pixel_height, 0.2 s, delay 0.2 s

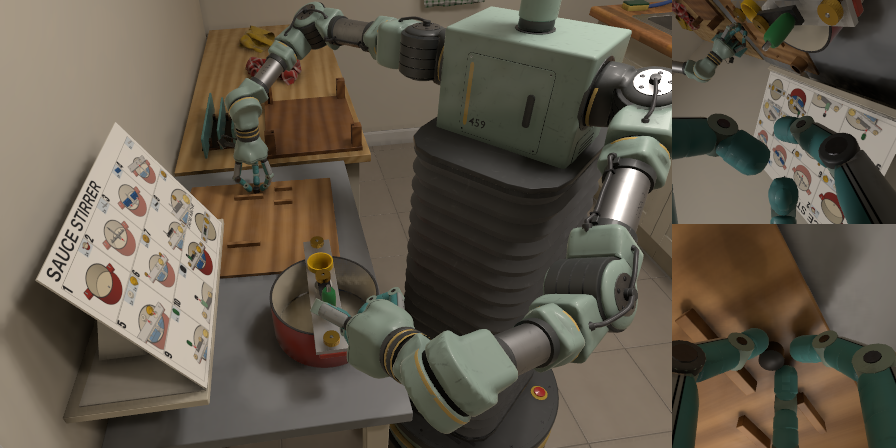R -251 762 1155, 0 100 0, 82 0 57, 20, tips 0 -21 146, 11 7 143, -16 11 146. L -7 532 464, -43 47 77, -1 85 -52, 10, tips 0 0 147, 16 -10 108, -16 -10 108. Base. Camera 788, -2 62 79, 100 3 0

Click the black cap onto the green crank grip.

R255184027500500500509t500499500i507503503m497501500 L343315256500500500501t500499499i500500500m500500500 B500500500
